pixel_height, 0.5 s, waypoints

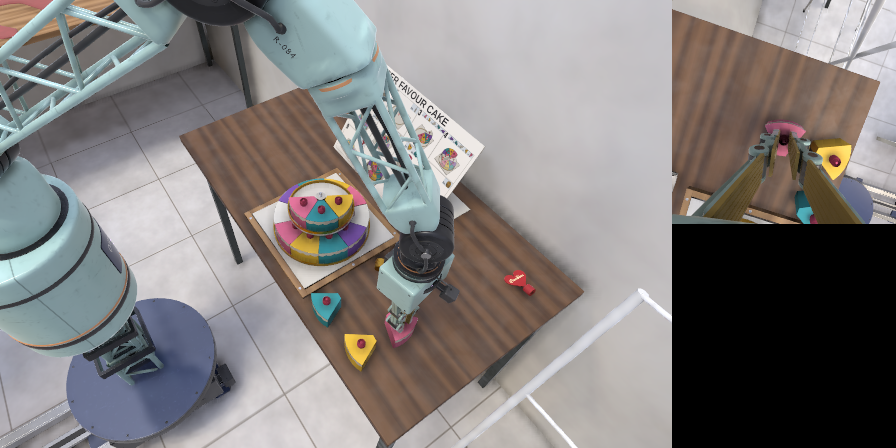R 146 900 408, 0 100 0, -71 0 -70, 18. Base. Camera 971, 0 80 60, 100 0 0

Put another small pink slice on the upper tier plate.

R401301127500495500495 B500500500
